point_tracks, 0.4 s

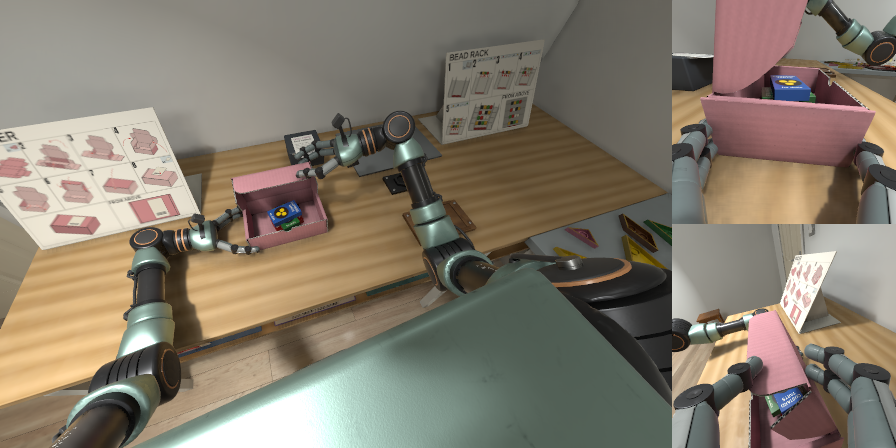R -82 -142 569, -94 29 17, -10 -74 67, 43, tips 0 -31 146, 12 29 147, -12 30 147. L -249 14 673, 91 -17 37, 36 76 -53, 126, tips 0 74 145, 12 -75 145, -12 -74 146. Base. Head -22 55. Camera 583, 0 -57 -82
0: (348.3, 147.9, 0.548)
1: (301.6, 172.4, 0.548)
2: (301.4, 157.7, 0.590)
3: (0.000, -0.031, 0.146)
4: (0.012, 0.029, 0.147)
5: (-0.012, 0.030, 0.147)
10: (202.0, 235.7, 0.628)
11: (253.3, 248.5, 0.634)
12: (244.8, 209.1, 0.712)
13: (0.000, 0.074, 0.145)
14: (0.012, -0.075, 0.145)
15: (-0.012, -0.074, 0.146)
base: (0.000, 0.000, 0.000)
head: (-0.383, 0.959)

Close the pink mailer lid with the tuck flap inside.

0: (351.8, 167.3, 0.553)
1: (307.2, 194.1, 0.561)
2: (303.5, 173.4, 0.587)
3: (0.000, -0.030, 0.146)
5: (-0.012, 0.029, 0.147)
10: (202.0, 235.7, 0.628)
11: (253.0, 247.2, 0.636)
12: (245.1, 210.2, 0.710)
13: (0.000, 0.062, 0.149)
14: (0.012, -0.066, 0.148)
15: (-0.012, -0.064, 0.149)
head: (-0.381, 0.960)
